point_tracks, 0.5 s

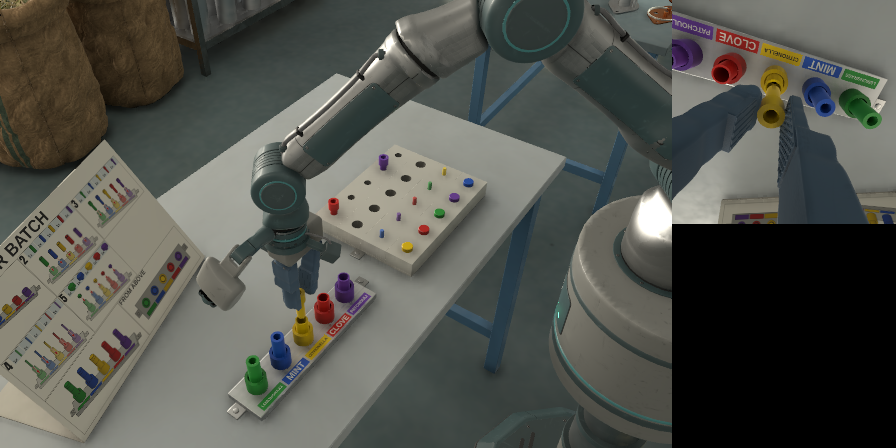R -67 121 1038, 4 74 67, -61 55 -57, 20. Base. Camera 929, -4 -73 -68
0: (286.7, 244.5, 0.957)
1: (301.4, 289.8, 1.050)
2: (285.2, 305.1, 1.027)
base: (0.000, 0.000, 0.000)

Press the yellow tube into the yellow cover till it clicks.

0: (288.7, 248.8, 0.968)
1: (300.3, 295.8, 1.057)
2: (288.2, 307.2, 1.040)
